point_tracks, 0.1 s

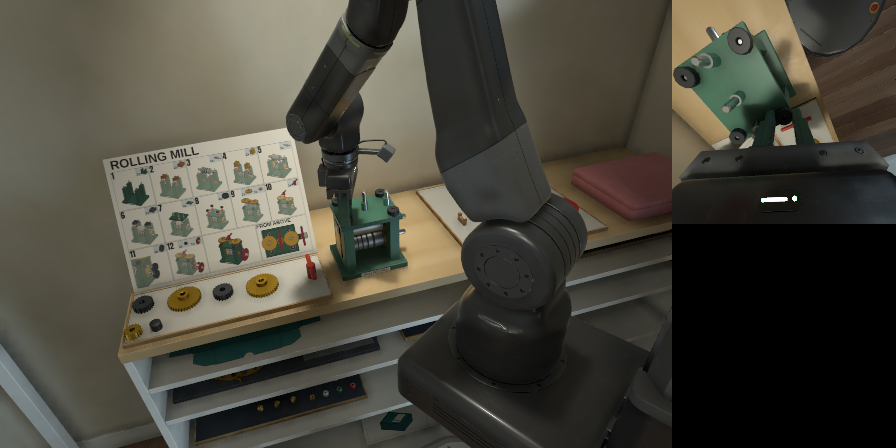R 21 -15 882, 9 83 55, -14 56 -82, 24. Camera 629, -9 -83 -55
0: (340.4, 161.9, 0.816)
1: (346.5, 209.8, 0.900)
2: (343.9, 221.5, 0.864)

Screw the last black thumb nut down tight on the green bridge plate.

0: (340.5, 162.1, 0.816)
1: (347.0, 208.1, 0.906)
2: (343.6, 223.9, 0.858)
